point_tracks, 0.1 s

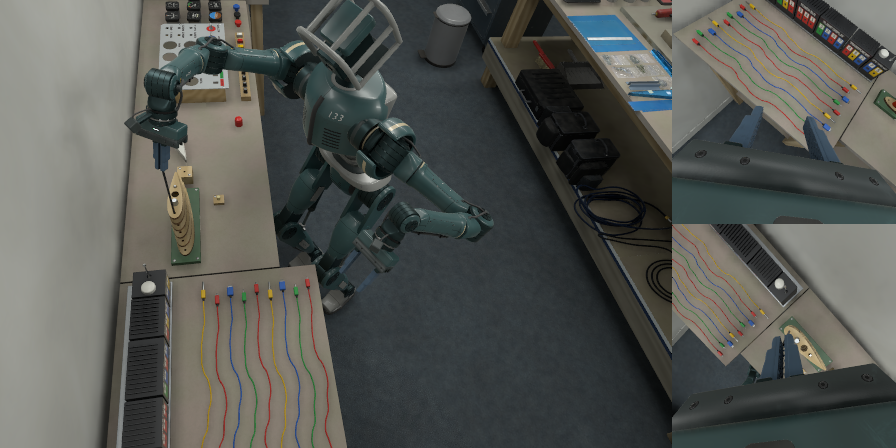R -434 -147 1194, -21 79 57, -93 -34 12, 4. L 43 139 1230, -59 75 31, -64 -67 39, 57. Base. Camera 1357, 11 -57 -81
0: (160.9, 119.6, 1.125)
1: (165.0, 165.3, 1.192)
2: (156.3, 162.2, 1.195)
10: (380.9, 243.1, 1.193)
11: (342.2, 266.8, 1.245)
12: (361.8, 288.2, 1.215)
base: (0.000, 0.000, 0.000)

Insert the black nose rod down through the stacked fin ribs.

0: (161.7, 122.8, 1.134)
1: (165.0, 167.8, 1.201)
2: (157.8, 165.1, 1.203)
